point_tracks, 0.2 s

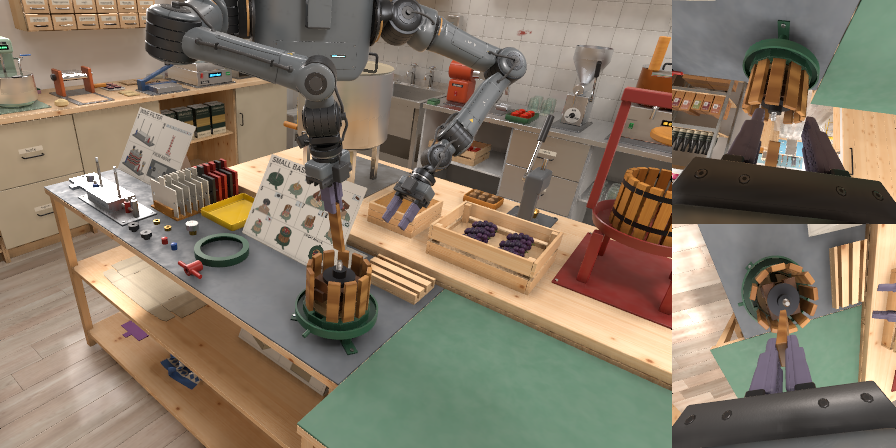R -6 -43 1041, 10 81 58, 66 -49 57, 11. L 159 -9 1245, -55 83 -11, 69 37 -62, 46. Base. Camera 817, 5 -89 -46
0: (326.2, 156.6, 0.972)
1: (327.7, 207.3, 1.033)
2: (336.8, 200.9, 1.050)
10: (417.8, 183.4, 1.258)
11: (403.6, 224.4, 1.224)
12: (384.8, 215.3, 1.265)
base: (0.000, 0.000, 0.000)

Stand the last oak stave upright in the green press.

0: (319.0, 156.5, 0.956)
1: (315.9, 209.5, 1.009)
2: (323.7, 205.2, 1.026)
10: (417.8, 183.5, 1.259)
11: (403.6, 224.5, 1.225)
12: (384.9, 215.4, 1.266)
